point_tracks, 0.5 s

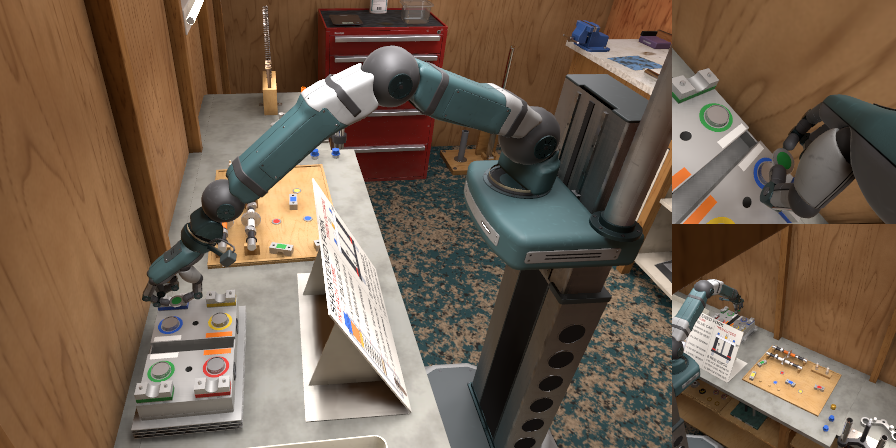R -305 154 958, -2 81 58, -96 15 -24, 12, tips 17 28 106, 18 66 108, 6 45 63. Base. Camera 846, 2 -81 -58
0: (164.8, 254.5, 0.889)
1: (184.9, 301.3, 0.962)
2: (167.4, 304.6, 0.954)
3: (0.017, 0.028, 0.106)
4: (0.018, 0.066, 0.108)
5: (0.006, 0.045, 0.063)
base: (0.000, 0.000, 0.000)

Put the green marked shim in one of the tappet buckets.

0: (144.8, 312.0, 0.840)
1: (163.6, 357.2, 0.913)
2: (152.2, 360.5, 0.906)
3: (0.017, 0.030, 0.104)
4: (0.018, 0.060, 0.105)
base: (0.000, 0.000, 0.001)
